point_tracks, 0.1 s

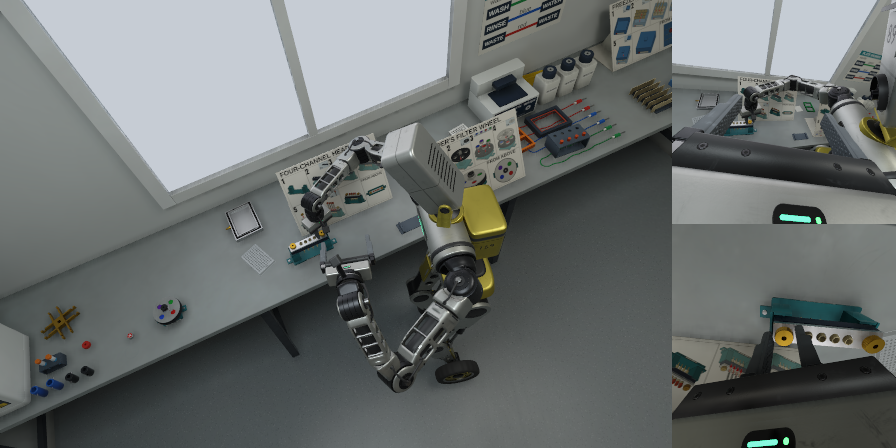R -57 34 1822, 15 53 83, -73 63 -27, 31. L 26 53 1245, -5 -67 74, 98 -18 -9, 110. Base. Camera 1629, -15 -53 -83
0: (314.9, 214.8, 1.723)
1: (325.2, 227.5, 1.829)
2: (315.7, 235.6, 1.816)
10: (348.1, 276.6, 1.156)
11: (368.6, 238.6, 1.239)
12: (321.2, 247.1, 1.251)
base: (0.000, 0.000, 0.000)

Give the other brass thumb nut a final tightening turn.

0: (314.9, 214.8, 1.722)
1: (322.3, 229.9, 1.825)
2: (318.6, 233.1, 1.820)
10: (348.1, 276.7, 1.156)
11: (368.5, 238.7, 1.239)
12: (321.2, 247.1, 1.251)
